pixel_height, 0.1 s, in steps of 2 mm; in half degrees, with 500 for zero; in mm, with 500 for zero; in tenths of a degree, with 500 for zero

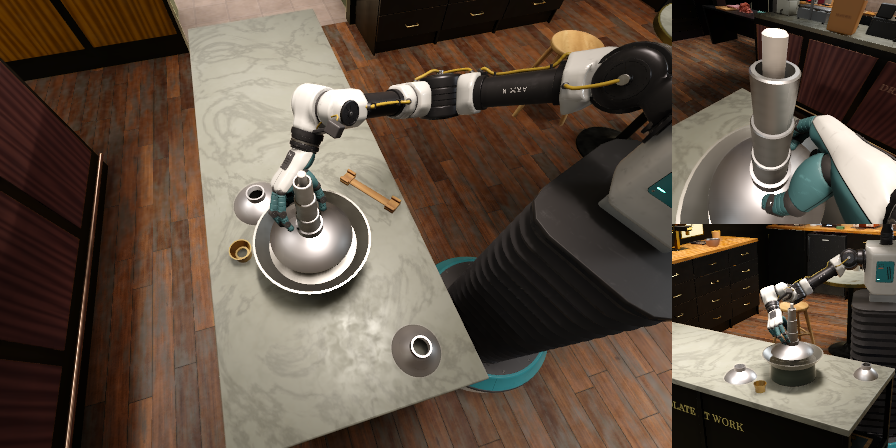R -73 567 343, 27 86 -42, -83 0 -55, 69, tips 14 5 125, 24 89 125, 6 89 125, -10 40 64, -21 39 58. Base. Camera 1537, -1 87 49, 100 1 0

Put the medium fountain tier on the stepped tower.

R294196495500503500501t500499500i500500500m500500500r500500502l500500500 B500500500
